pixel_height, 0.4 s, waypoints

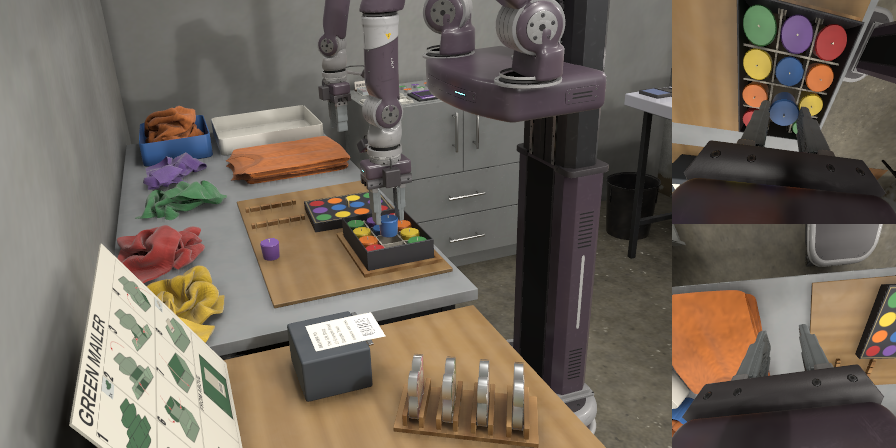R -30 476 1766, 0 100 -1, 36 -1 -93, 42. L 66 537 1243, 0 100 1, 97 0 26, 39. Base. Camera 634, -3 40 91, 100 8 0

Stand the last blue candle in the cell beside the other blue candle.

R338124158 L388227067499500500490 B500500500
